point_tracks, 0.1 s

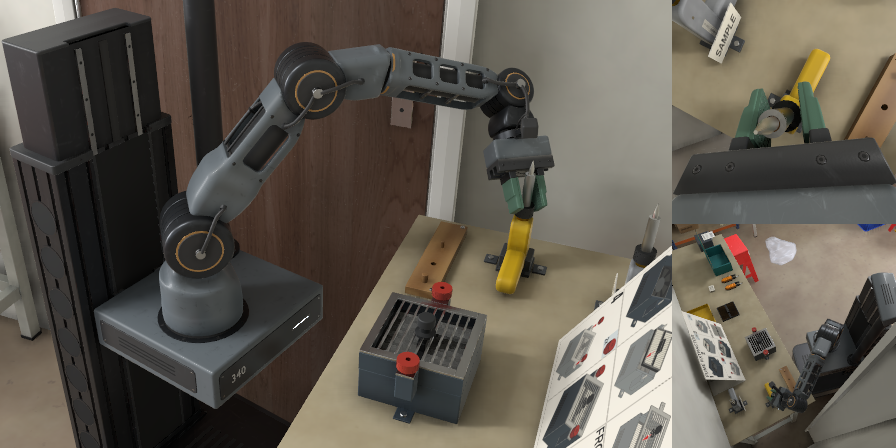R 308 -34 1252, 14 97 -22, -98 10 -19, 29. Base. Camera 740, 2 -86 -52
0: (512.2, 132.1, 1.278)
1: (540.3, 200.6, 1.257)
2: (511.9, 203.5, 1.248)
base: (0.000, 0.000, 0.000)

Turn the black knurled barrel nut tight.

0: (512.7, 130.9, 1.279)
1: (544.0, 199.3, 1.259)
2: (507.9, 202.8, 1.248)
